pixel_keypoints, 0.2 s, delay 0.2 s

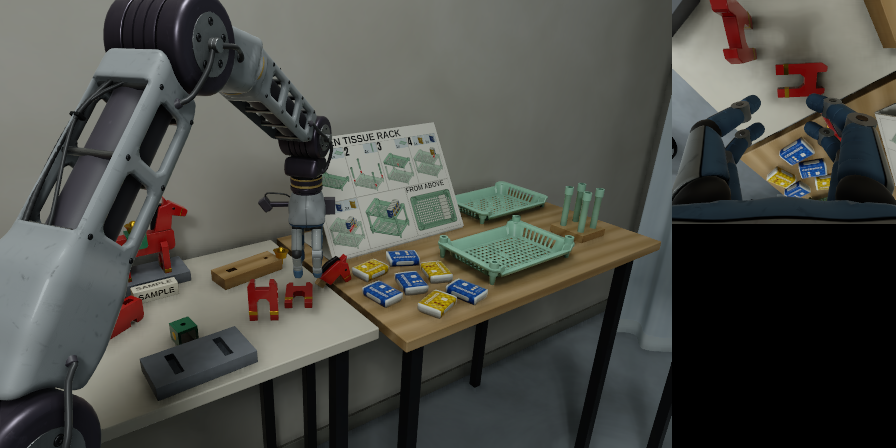R -54 76 1020, 0 93 38, -1 -38 93, 50, tips 18 -33 147, 18 33 147, -18 33 147, -18 -33 147. Camera 554, 0 -93 -38

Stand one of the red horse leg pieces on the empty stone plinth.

R459489542460588526462552553t500482500i500519500m500519500r500481500
